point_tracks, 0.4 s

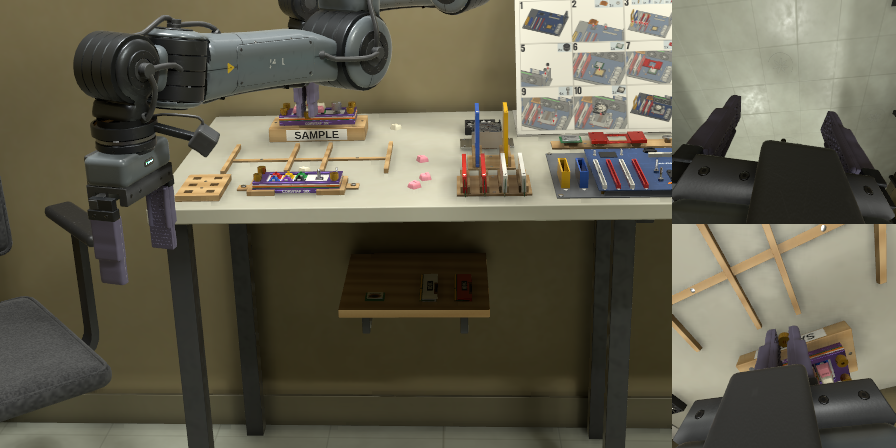R -55 -218 2139, 4 94 35, -96 -6 29, 13. L -215 33 1224, 5 94 35, 37 -34 87, 94. Base. Camera 616, -5 -94 -35
0: (302.9, 46.3, 2.097)
1: (314.3, 108.9, 2.134)
2: (298.1, 108.3, 2.143)
10: (126.1, 148.0, 1.182)
11: (164.6, 235.0, 1.273)
12: (110.4, 273.2, 1.175)
base: (0.000, 0.000, 0.000)

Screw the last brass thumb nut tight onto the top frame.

0: (311.5, 51.6, 2.022)
1: (321.6, 114.9, 2.070)
2: (308.8, 117.2, 2.059)
10: (125.8, 147.8, 1.181)
11: (164.3, 234.9, 1.272)
12: (110.1, 273.1, 1.174)
